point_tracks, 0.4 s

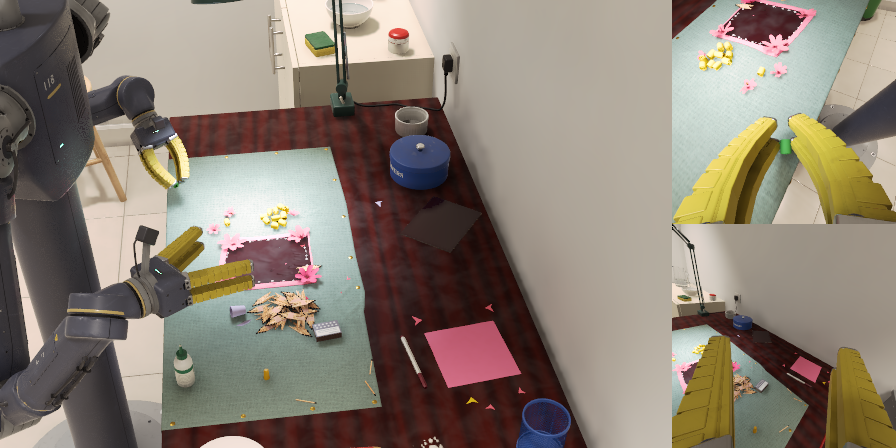R -177 48 1459, 73 -37 57, 68 37 -63, 110. L -379 -98 2145, 46 89 0, -78 40 -49, 13. Camera 1324, -1 -78 -63
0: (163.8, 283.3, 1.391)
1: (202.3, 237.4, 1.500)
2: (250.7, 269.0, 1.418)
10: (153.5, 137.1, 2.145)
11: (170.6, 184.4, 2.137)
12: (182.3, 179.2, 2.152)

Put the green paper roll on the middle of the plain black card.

10: (173.1, 135.9, 2.131)
11: (192.2, 182.8, 2.125)
12: (202.8, 177.7, 2.140)
